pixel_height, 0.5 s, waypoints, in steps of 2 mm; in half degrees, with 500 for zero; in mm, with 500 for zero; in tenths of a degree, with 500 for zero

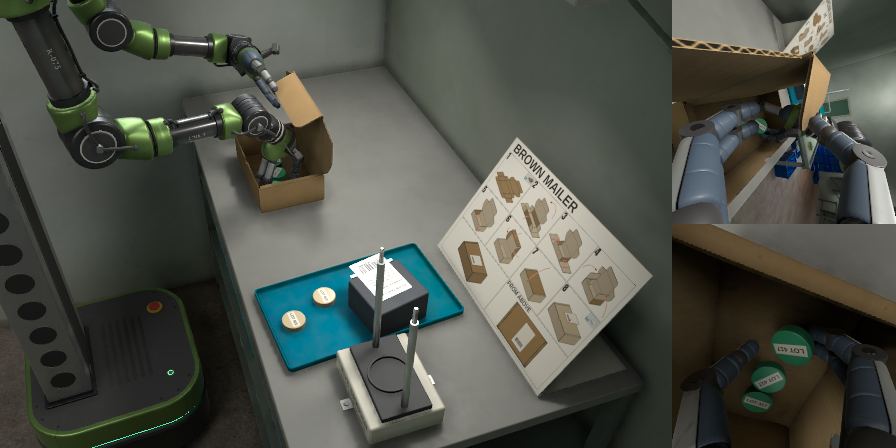R -130 988 1289, 3 100 -1, -71 2 -70, 57, tips 0 -37 145, 12 34 147, -12 40 148. L -147 827 1443, 57 35 -74, -14 -85 -51, 54, tips 0 36 145, 12 -34 146, -12 -35 146. Base. Camera 1814, 0 66 75, 100 0 0

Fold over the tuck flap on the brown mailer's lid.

R272165453499498493498t500500500i500501500m500495498 L271076513496497506501t500501500i500499500m500500500 B500500500
